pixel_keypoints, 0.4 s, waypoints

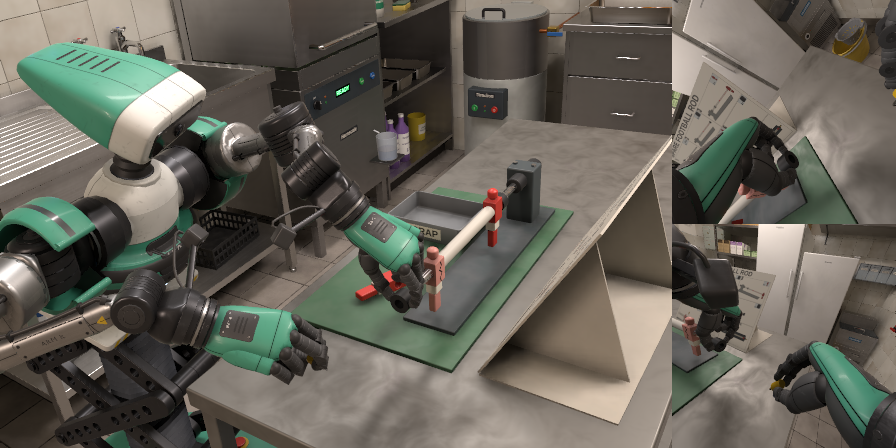R -33 167 844, 53 54 66, 82 -12 -56, 6, tips 15 36 124, 24 57 126, 6 57 125, -10 43 56, -22 42 51. L 92 103 949, 26 74 62, -80 -20 57, 12, tips 15 -28 124, 15 -66 125, 6 -43 66, -9 -40 59, -21 -39 53. Base. Camera 647, -10 -88 -46

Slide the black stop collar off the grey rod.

R415633500466696498479696502t502513495i499493498m499493497r500500500l500500500 L521546514542634504551643508t501488497i502512497m500500497r500499498l500499498 B500500500
